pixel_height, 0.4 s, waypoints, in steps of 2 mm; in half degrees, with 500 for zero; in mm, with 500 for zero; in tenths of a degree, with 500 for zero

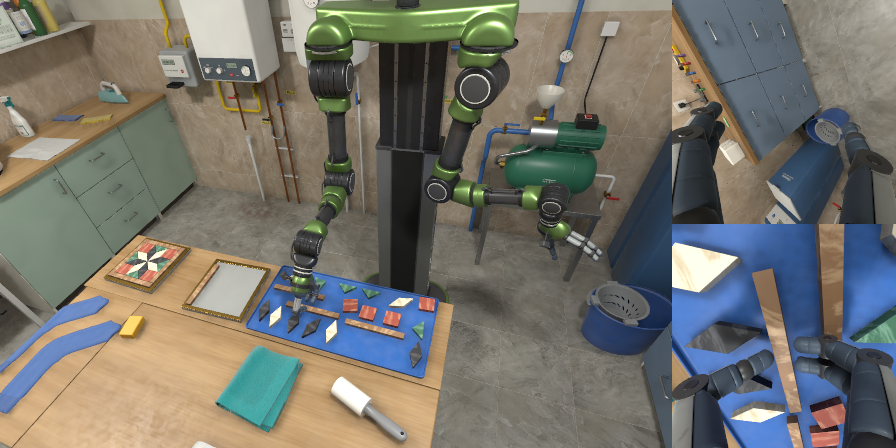R -184 1001 768, 0 100 0, 44 0 90, 19, tips 0 -19 129, 12 18 131, -12 18 131. L 687 922 848, 59 71 -38, -39 66 64, 126, tips 0 75 145, 12 -74 147, -12 -74 147. Base. Camera 1874, -6 65 76, 100 9 0

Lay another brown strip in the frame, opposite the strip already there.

R311308432500500500499t500500500i500500500m500500500 L573255476 B500500500
